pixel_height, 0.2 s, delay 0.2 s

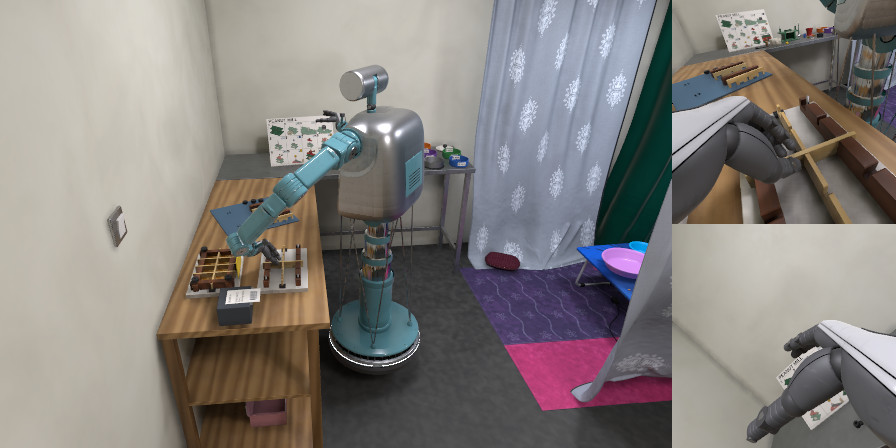R -83 618 2375, -95 -7 30, 31 -11 95, 96, tips 15 -12 123, 21 106 124, 4 106 125. L -246 966 1525, 56 82 9, 7 6 -100, 10, tips 15 -33 124, 21 -59 125, 4 -59 125. Base. Camera 1020, -1 47 88, 100 1 0

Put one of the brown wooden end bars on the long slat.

R321116402 L275253084500500500502t500501500i500498500m500498500 B500500500
